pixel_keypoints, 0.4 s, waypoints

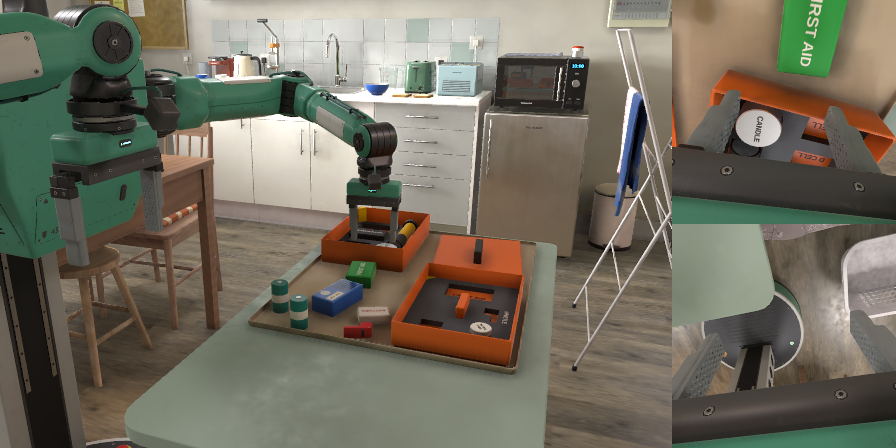R -244 13 664, 0 95 31, -38 29 -88, 110. L 81 25 1287, 0 95 32, -97 -7 23, 74. Base. Camera 510, 0 -95 -31

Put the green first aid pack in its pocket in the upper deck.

R271357500 L524454461502533461545538463 B500500500
